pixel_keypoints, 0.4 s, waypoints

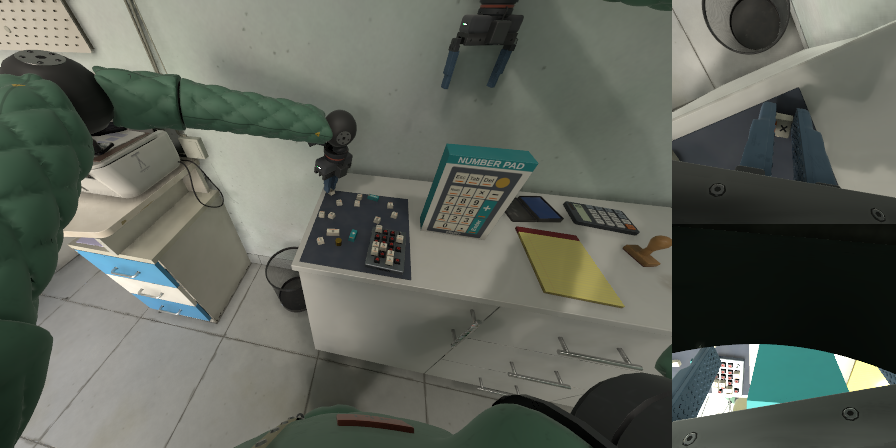R 328 -349 550, 0 71 70, 99 -8 8, 110. L -20 -122 743, -14 59 80, 73 -48 48, 15. Camera 465, 0 -71 -70

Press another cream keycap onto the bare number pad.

R655188499606288499656286499 L508390422504437428498443432
